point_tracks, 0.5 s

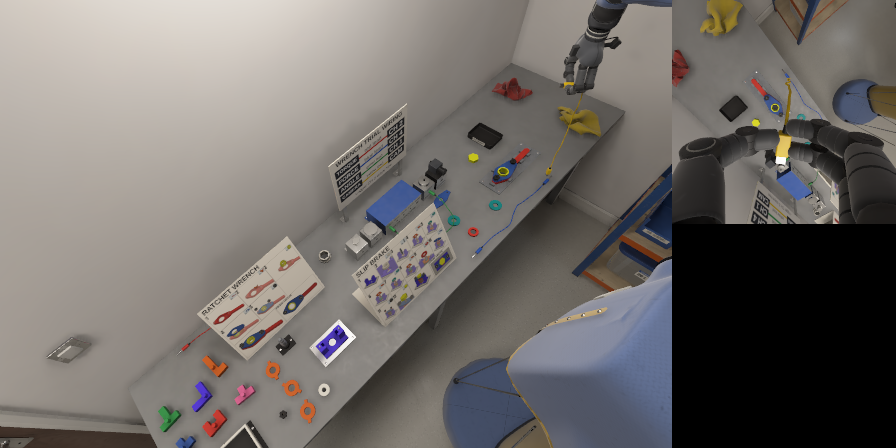R 784 -460 1225, 14 51 85, 0 86 -51, 7, tips 0 -16 158, 15 11 158, -15 15 160. Base. Camera 2245, -14 -51 -85
0: (585.6, 53.0, 1.123)
1: (568.3, 82.7, 1.232)
2: (570.9, 88.1, 1.218)
3: (0.000, -0.016, 0.158)
4: (0.015, 0.011, 0.158)
5: (-0.015, 0.015, 0.160)
base: (0.000, 0.000, 0.000)

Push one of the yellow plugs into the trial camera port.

0: (585.5, 52.9, 1.123)
1: (568.6, 83.3, 1.230)
2: (570.6, 87.4, 1.219)
3: (0.000, 0.000, 0.148)
4: (0.015, 0.000, 0.152)
5: (-0.015, -0.001, 0.151)
